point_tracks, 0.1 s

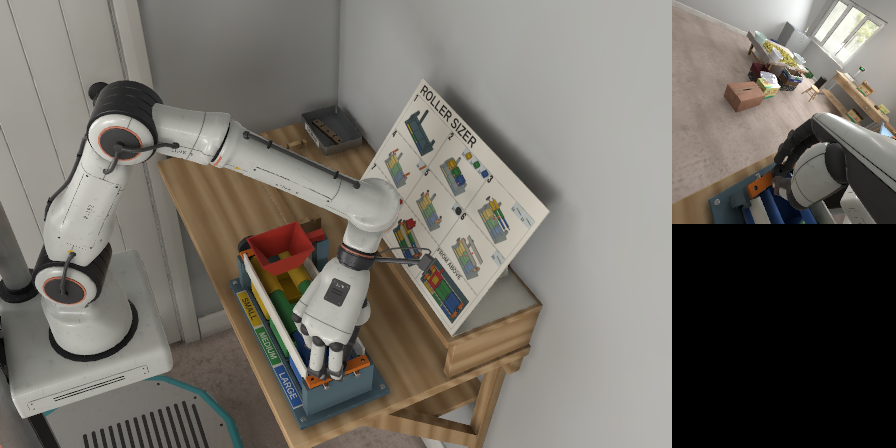R 7 244 1326, -2 70 71, -51 61 -61, 18, tips 19 48 175, 34 88 177, 8 87 177, -15 61 79, -31 60 72. Base. Camera 1232, 2 -71 -71
0: (340.5, 318.4, 1.241)
1: (344.2, 352.1, 1.338)
2: (333.5, 367.5, 1.315)
3: (0.019, 0.048, 0.175)
4: (0.034, 0.088, 0.177)
5: (0.008, 0.087, 0.177)
6: (-0.015, 0.061, 0.079)
7: (-0.031, 0.060, 0.072)
base: (0.000, 0.000, 0.000)

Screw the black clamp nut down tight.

0: (340.4, 319.2, 1.242)
1: (342.0, 356.2, 1.334)
2: (334.3, 364.9, 1.321)
3: (0.029, 0.066, 0.169)
4: (0.032, 0.079, 0.174)
5: (0.008, 0.079, 0.174)
6: (-0.015, 0.062, 0.079)
